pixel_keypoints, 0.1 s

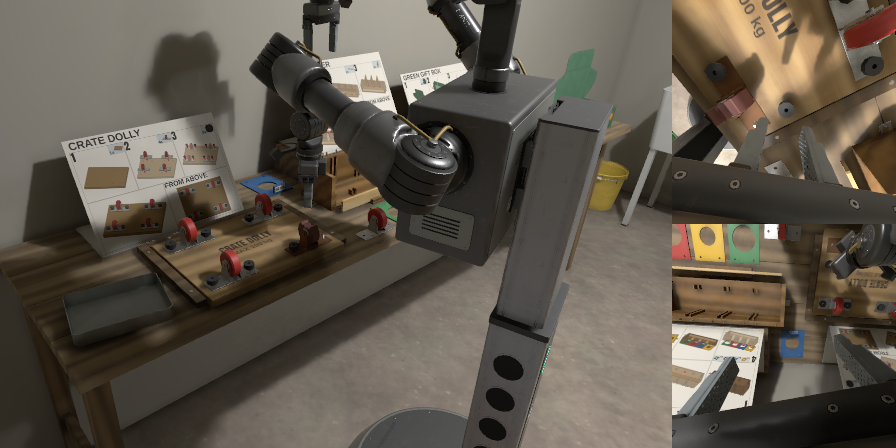R -41 -467 1446, -4 87 48, -52 40 -76, 110. L -73 -66 1423, -4 88 48, -1 -48 88, 36. Base. Camera 751, 4 -87 -48

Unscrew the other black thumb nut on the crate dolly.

R485169500 L471397490476455489464466493 B500500500
